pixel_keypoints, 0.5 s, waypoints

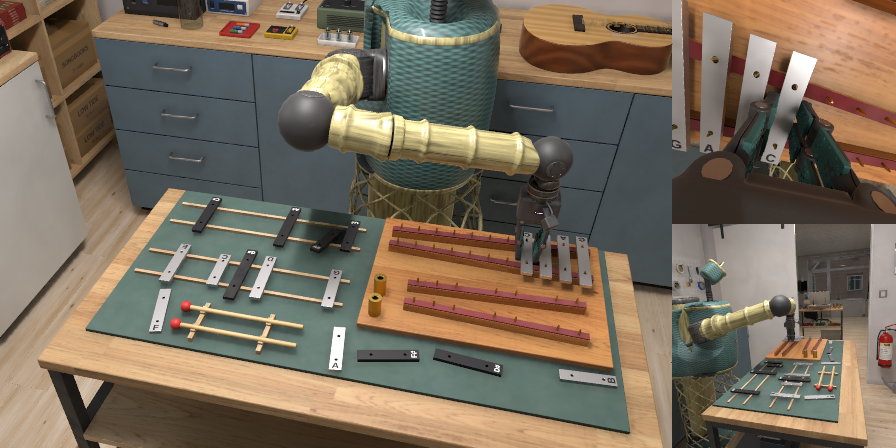R 419 53 1422, -1 79 61, -97 -15 17, 23. Base. Camera 977, 1 -79 -61

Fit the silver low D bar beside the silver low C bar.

R700468499703537498676532500 B500500500
